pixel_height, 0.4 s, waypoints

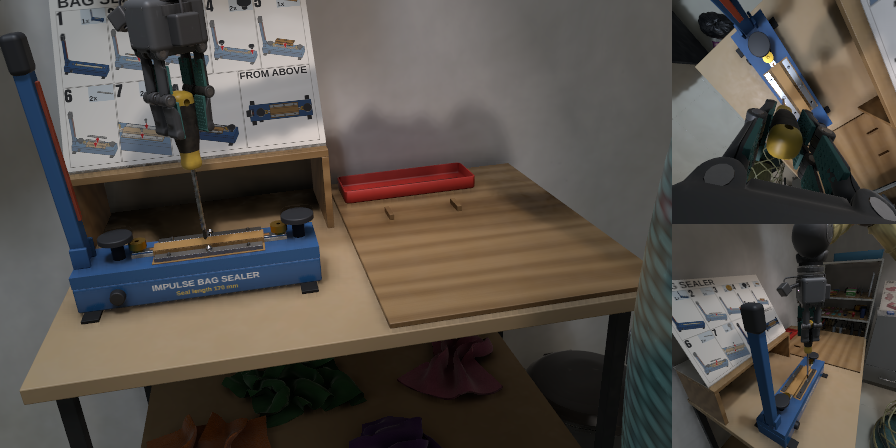R -209 182 791, 0 100 0, 69 0 72, 31. Base. Camera 435, -3 40 92, 100 7 0

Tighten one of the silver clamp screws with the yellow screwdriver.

R181119253500395499469 B500500500
